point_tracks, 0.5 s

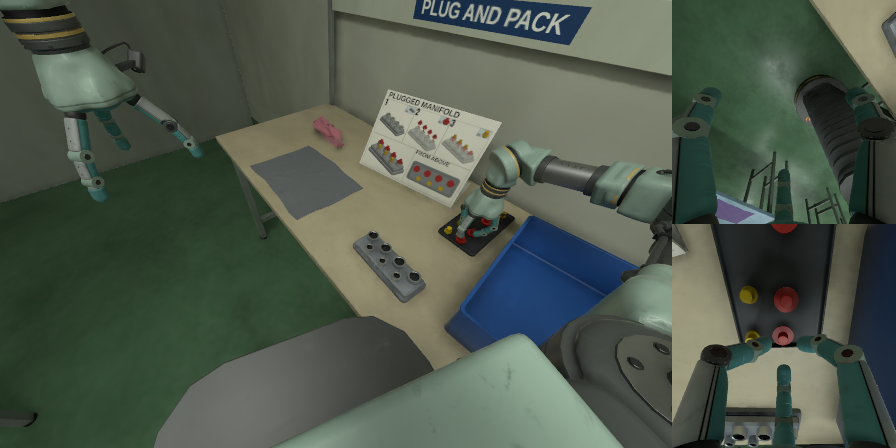R 393 18 706, 0 67 75, 9 74 -66, 35, tips 0 -25 146, 22 13 146, -22 13 146. L -316 -104 384, 0 67 75, 94 -25 23, 142, tips 0 82 147, 71 -41 147, -71 -41 147. Base. Head -20 48. Camera 602, 0 -67 -75
0: (485.6, 199.2, 0.616)
1: (462.3, 222.2, 0.724)
2: (470.8, 236.1, 0.688)
3: (0.000, -0.025, 0.146)
4: (0.022, 0.013, 0.146)
5: (-0.022, 0.013, 0.146)
10: (81.4, 75.2, 0.294)
11: (194.3, 149.7, 0.402)
12: (81.6, 169.1, 0.365)
13: (0.000, 0.082, 0.147)
14: (0.071, -0.041, 0.147)
15: (-0.071, -0.041, 0.147)
base: (0.000, 0.000, 0.000)
head: (-0.348, 0.838)

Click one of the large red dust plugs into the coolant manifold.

0: (479.4, 208.0, 0.643)
1: (459.3, 231.5, 0.744)
2: (464.1, 239.9, 0.722)
3: (0.000, -0.014, 0.146)
4: (0.012, 0.006, 0.145)
5: (-0.012, 0.006, 0.145)
10: (81.6, 75.3, 0.294)
11: (194.4, 149.6, 0.402)
12: (82.0, 169.0, 0.366)
